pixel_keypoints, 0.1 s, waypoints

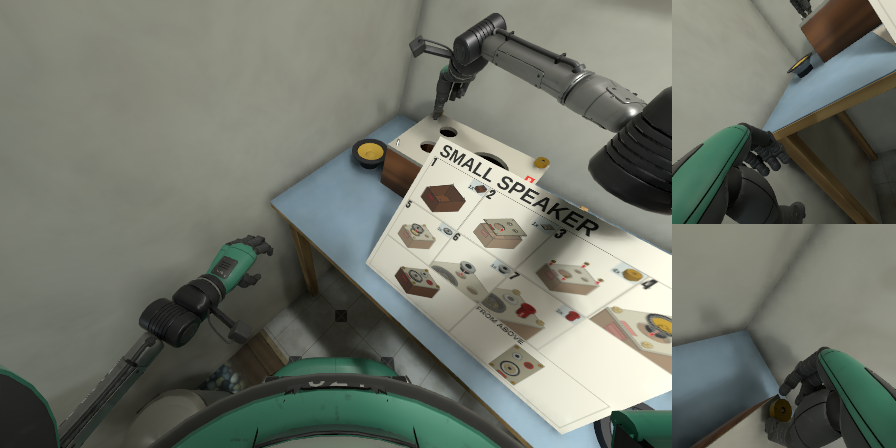R 266 -301 657, 1 55 83, 27 -81 53, 16, tips 16 25 125, 15 69 125, 7 43 74, -10 41 66, -21 39 60. L -172 94 581, 15 19 97, -34 93 -13, 46, tips 15 -17 124, 21 -77 125, 4 -77 125, -13 -77 121, -27 -79 109. Base. Head 0 50. Camera 527, -1 -56 -83

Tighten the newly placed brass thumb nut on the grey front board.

R618253500602336496598321504t500501500i500501500m500500500r500500499l500500499 L397556502419581501432537502t500500500i500499501m501500500r500500500l500500500 B500500500 E499498
